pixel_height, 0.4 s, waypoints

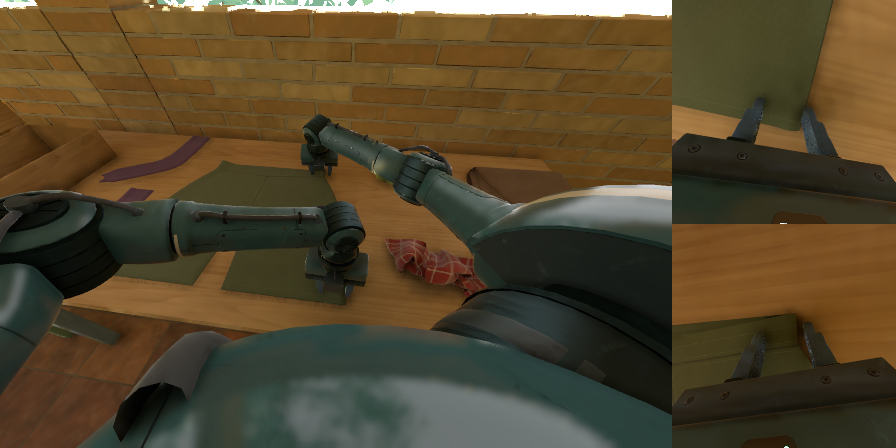R -52 455 655, -3 90 44, 100 4 -1, 48. L -3 459 223, -5 100 2, 99 5 -13, 48. Base. Head -30 48. Camera 476, 0 74 67, 100 0 0

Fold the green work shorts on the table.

R320171019501500500500 L334288015499498500500 B500500500 E501500
